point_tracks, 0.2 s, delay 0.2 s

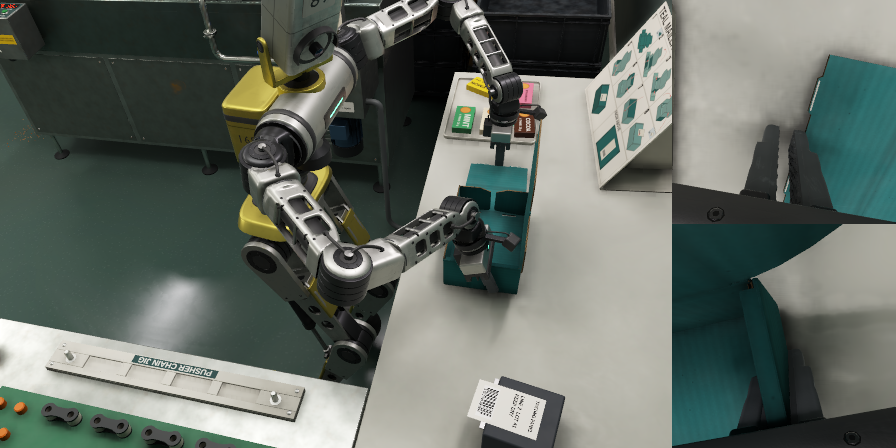R 328 125 1321, 45 70 55, -28 70 -66, 9. L 415 -164 1599, 10 72 69, -27 69 -68, 10. Base. Camera 1072, -11 -70 -70
0: (473.0, 243.6, 1.255)
1: (492.5, 277.6, 1.331)
2: (491.0, 288.2, 1.312)
10: (502.4, 119.0, 1.516)
11: (498.1, 162.1, 1.589)
12: (499.3, 154.7, 1.609)
base: (0.000, 0.000, 0.000)

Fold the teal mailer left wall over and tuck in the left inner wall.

0: (472.5, 245.1, 1.261)
1: (492.4, 278.8, 1.336)
2: (490.9, 288.7, 1.318)
10: (504.3, 107.2, 1.512)
11: (498.8, 156.4, 1.555)
12: (499.7, 151.8, 1.582)
